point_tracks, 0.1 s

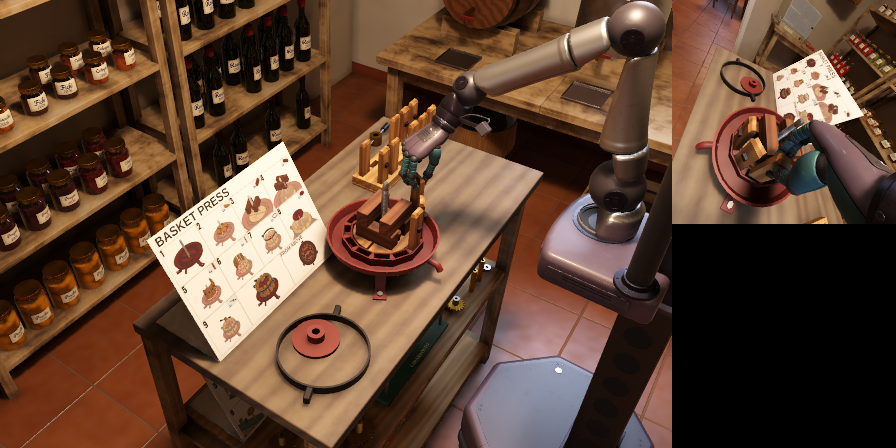R 192 -98 1533, -3 77 64, -90 26 -35, 9, tips 15 36 124, 23 59 125, 7 59 125, -10 42 56, -22 42 51. Base. Camera 1119, 0 -76 -65
0: (423.9, 136.3, 1.456)
1: (423.4, 179.1, 1.538)
2: (412.7, 182.1, 1.528)
3: (0.015, 0.036, 0.124)
4: (0.023, 0.059, 0.125)
5: (0.007, 0.059, 0.125)
6: (-0.010, 0.042, 0.056)
7: (-0.022, 0.042, 0.051)
base: (0.000, 0.000, 0.000)

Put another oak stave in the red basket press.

0: (426.9, 139.3, 1.466)
1: (422.7, 183.0, 1.544)
2: (415.4, 184.8, 1.536)
3: (0.017, 0.051, 0.118)
4: (0.023, 0.050, 0.122)
5: (0.006, 0.051, 0.121)
6: (-0.011, 0.042, 0.057)
